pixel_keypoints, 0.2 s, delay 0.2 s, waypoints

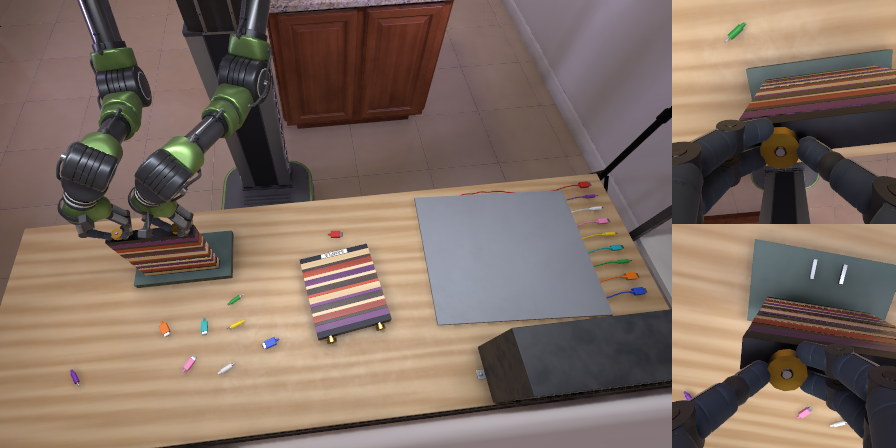R -526 22 890, 1 48 88, 93 -32 16, 17, tips 0 -17 143, 12 17 146, -12 17 146. L -387 8 896, 1 47 88, -99 -9 7, 17, tips 0 17 143, 12 -16 145, -12 -18 146. Base. Camera 1923, 0 -47 -88

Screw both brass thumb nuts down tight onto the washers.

R250474499275513502285511497t500521491i500482493m500481492 L318465500336501501343506500t500478490i500518493m500518493 B500500500
